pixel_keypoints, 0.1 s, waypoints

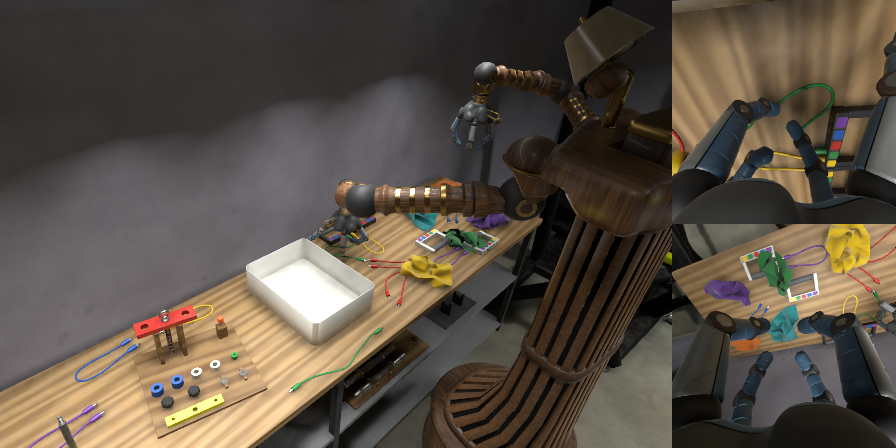R 535 -322 1816, -4 80 60, -96 -20 21, 60, tips 0 -40 179, 40 0 179, 0 39 179, -39 0 179. L 31 98 1925, -6 84 54, -99 -10 5, 163, tips 0 149 155, 21 0 180, 0 -34 132, -19 -1 179. Base. Camera 1170, 5 -84 -54

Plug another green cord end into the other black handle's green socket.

R638337500643382499620377501t500500500i501500500m500500499r500500500 L522494489500524496540537482t500500500i499500499m500500500r500501500 B500500500
